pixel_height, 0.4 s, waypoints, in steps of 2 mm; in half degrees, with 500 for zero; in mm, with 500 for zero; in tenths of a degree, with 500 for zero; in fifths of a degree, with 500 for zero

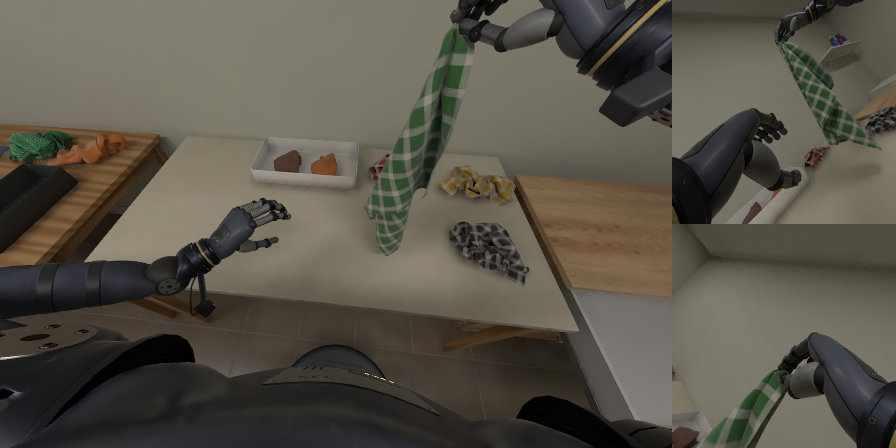R 160 89 363, -54 50 67, -32 -87 39, 0, tips 12 48 120, 17 61 125, 4 59 125, -13 53 121, -27 55 109. L -131 424 286, 64 57 51, -44 82 -36, 60, tips 15 -9 124, 21 -84 125, 4 -84 125, -12 -85 122, -28 -87 109. Base. Head 8 55. Camera 1466, 0 82 57, 100 0 0

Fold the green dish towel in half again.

R463026689t508525485i503477491m501489495r500500500l500500500 L278227521500500500501t500500500i500500500m500500500r500500500l500500500 B500500500
